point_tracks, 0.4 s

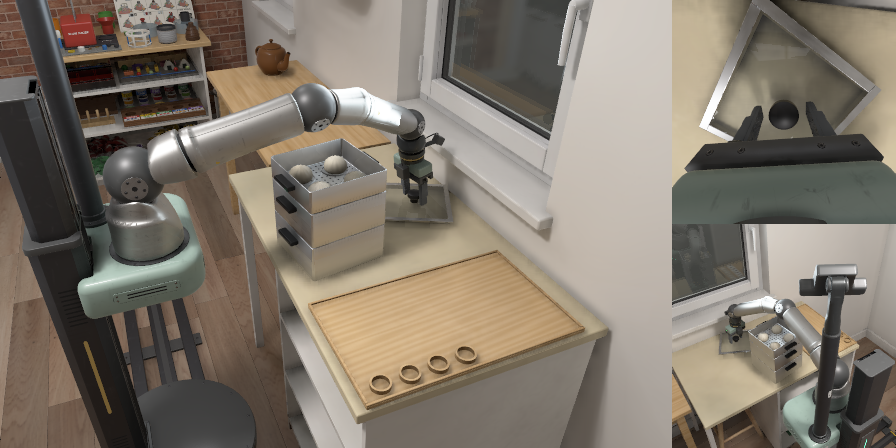R 220 -81 1583, 14 78 61, 54 46 -71, 62. Base. Camera 837, -1 -84 -55
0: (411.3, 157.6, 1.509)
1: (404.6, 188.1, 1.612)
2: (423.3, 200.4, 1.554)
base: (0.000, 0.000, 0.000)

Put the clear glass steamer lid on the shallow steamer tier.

0: (411.8, 155.6, 1.506)
1: (408.4, 188.7, 1.597)
2: (419.6, 196.1, 1.562)
